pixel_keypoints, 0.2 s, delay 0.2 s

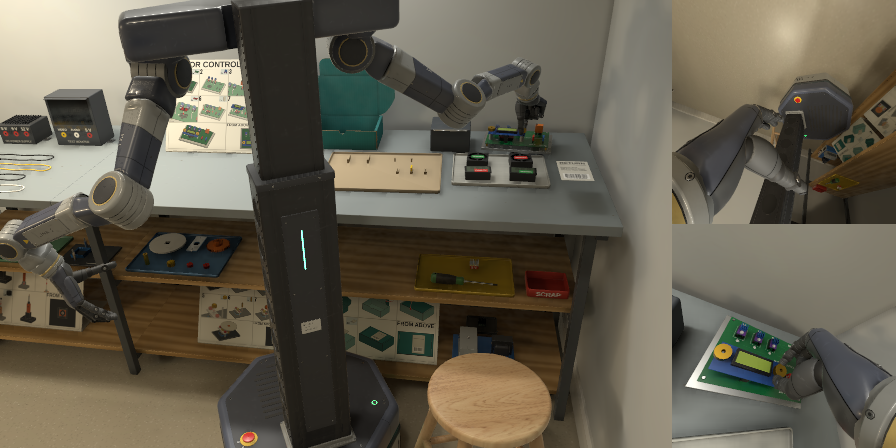R 567 -290 1806, 6 85 52, 51 -48 72, 7, tips 15 31 124, 16 62 125, 7 45 63, -10 42 56, -22 42 51. L -527 155 1394, 79 3 62, 2 -100 3, 96, tips 15 12 123, 21 -106 124, 4 -106 125, -13 -107 122, -28 -104 102. Base. Camera 1545, -6 -87 -50

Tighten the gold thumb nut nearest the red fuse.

R689299500682359498686353502t494496500i505504500m500500503r500499503l500499502 L220600500 B500500500
